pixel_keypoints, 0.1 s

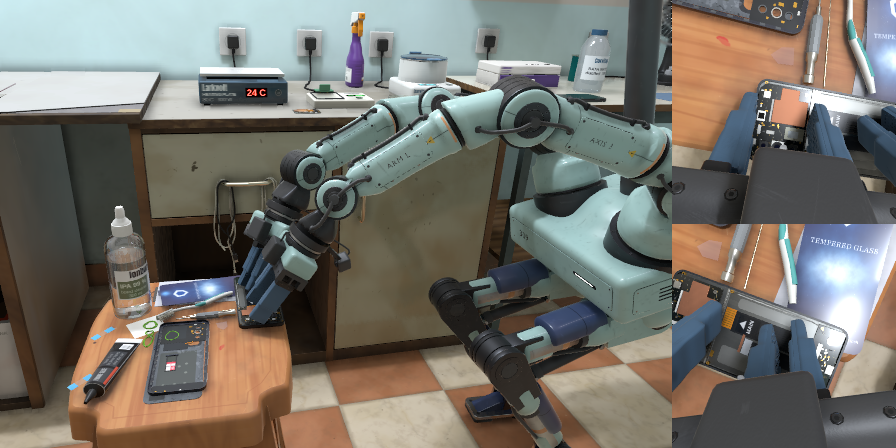R -154 105 930, -42 91 1, -69 -33 65, 13. L -127 134 849, -59 79 19, -24 -40 88, 45. Camera 984, 4 -92 -40

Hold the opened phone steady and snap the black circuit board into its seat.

R442500502420595502409584502 L463538501420609497423636506
